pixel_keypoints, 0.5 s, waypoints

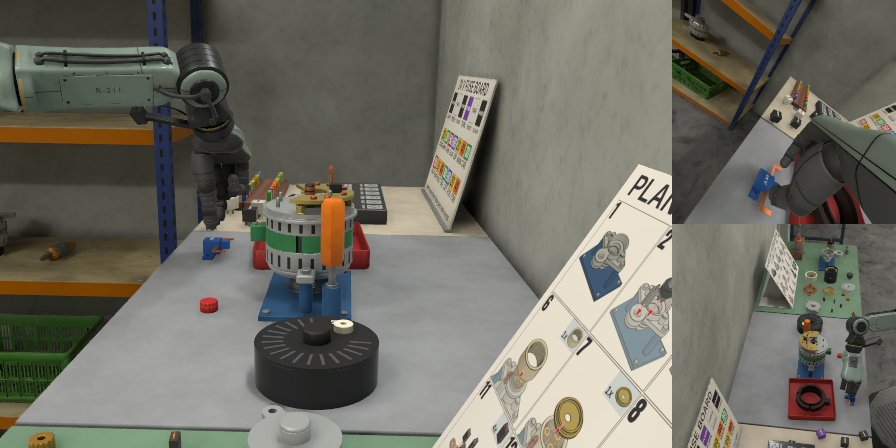R -201 -16 1066, -1 97 25, 9 -25 96, 17, tips 19 31 149, 20 82 150, 8 52 89, -13 48 79. Base. Camera 323, 2 -97 -25

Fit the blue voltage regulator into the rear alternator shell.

R373413510371523507378512512t500500500i500500500m500500500r500500500 B500500500
